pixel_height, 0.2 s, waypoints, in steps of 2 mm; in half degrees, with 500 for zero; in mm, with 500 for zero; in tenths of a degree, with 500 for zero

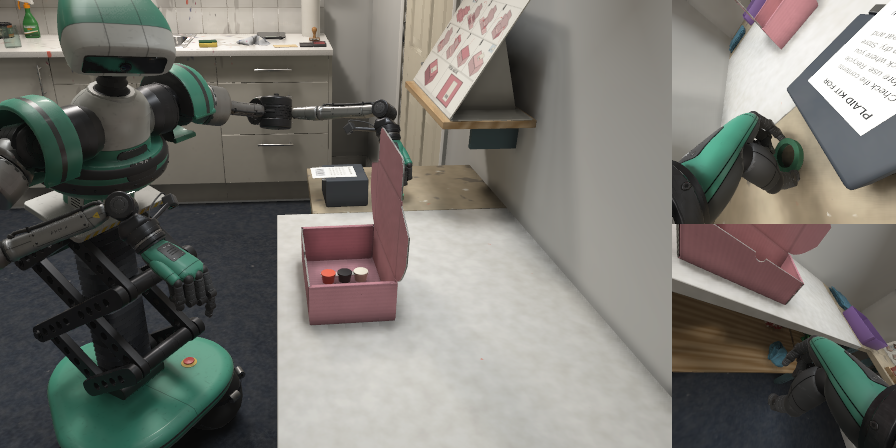R -257 605 897, 8 100 -4, 91 -9 -41, 32, tips 15 15 125, 15 79 125, 7 44 74, -10 40 66, -21 39 59. L 156 600 1435, 13 99 2, -11 0 99, 31, tips 15 -15 124, 15 -78 125, 6 -44 71, -10 -40 62, -21 -39 56. Base. Camera 1415, 0 43 90, 100 -1 0

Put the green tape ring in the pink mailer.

R193306405500500500501t500499500i500500500m500500500r500500500l500500500 L392186417500500500486t501483497i502519497m500500497r500500497l500500498 B500500500
